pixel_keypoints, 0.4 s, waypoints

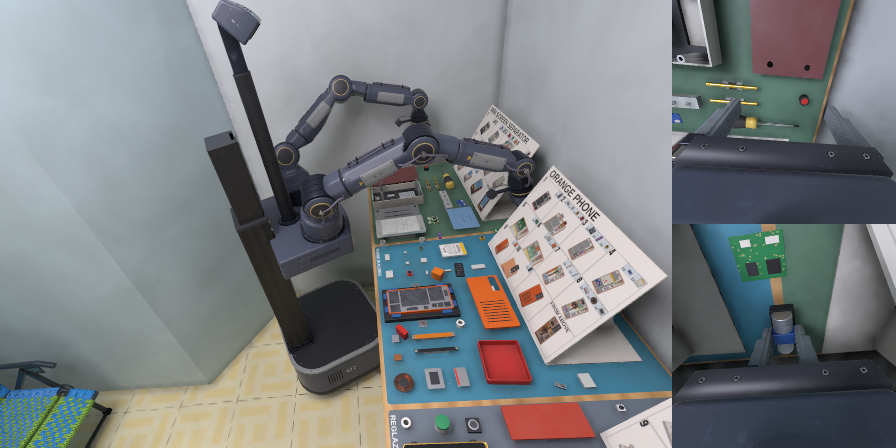R 630 -10 1094, 42 74 52, 5 -59 80, 27. L 370 -319 1445, 19 80 58, 4 -59 81, 110. Base. Camera 766, -19 -80 -57

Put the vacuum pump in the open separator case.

R677415453682464465680459446 L582350500 B500500500
